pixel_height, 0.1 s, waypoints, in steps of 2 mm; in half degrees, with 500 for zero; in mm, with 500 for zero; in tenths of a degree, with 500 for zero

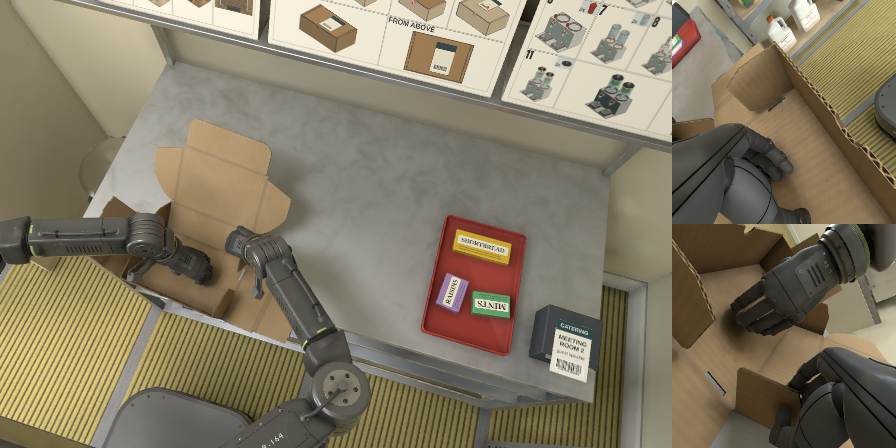R -178 1049 376, 13 95 28, -93 1 38, 0, tips 14 34 90, 16 46 91, 6 39 52, -8 36 47, -18 35 43. L -317 1087 326, -29 96 8, -92 -30 25, 35, tips 13 -15 104, 18 -62 106, 3 -63 105, -10 -64 102, -23 -65 92. Base. Camera 1829, 2 92 39, 100 -2 0

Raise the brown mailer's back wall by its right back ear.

R241259388514499495501t502504498i500498498m500499502r499501499l500500500 L187275367501500502505t500500500i499491501m500500500r500500500l500500500 B499500500
